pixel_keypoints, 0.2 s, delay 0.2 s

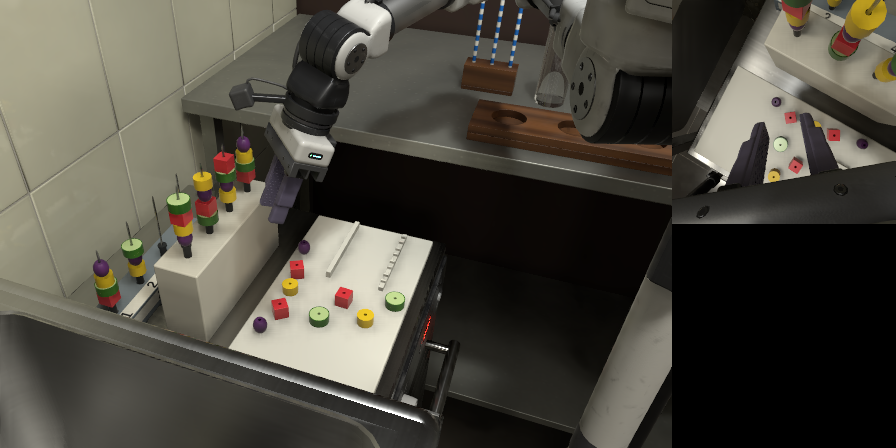R -83 -24 793, -36 82 44, -36 -56 75, 32. Base. Camera 664, 1 -81 -59

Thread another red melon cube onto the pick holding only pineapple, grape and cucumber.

R471457579446577577437544574
